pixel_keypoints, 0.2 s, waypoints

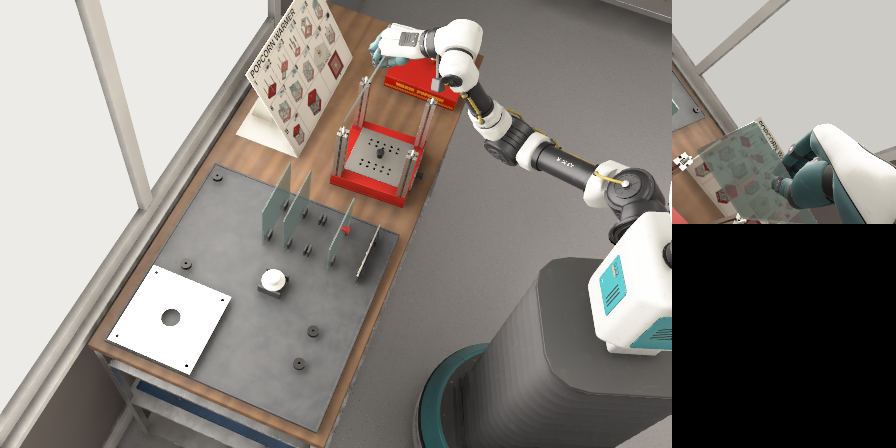R 104 -370 1604, -31 14 94, -92 -30 -25, 0, tips 16 41 124, 20 55 126, 4 52 124, -13 48 122, -27 49 109. Base. Camera 1583, 8 -51 -86

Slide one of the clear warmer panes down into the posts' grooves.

R567230511550261510542256510t500530485i500477489m500492495r501497499l500500500 B500500500
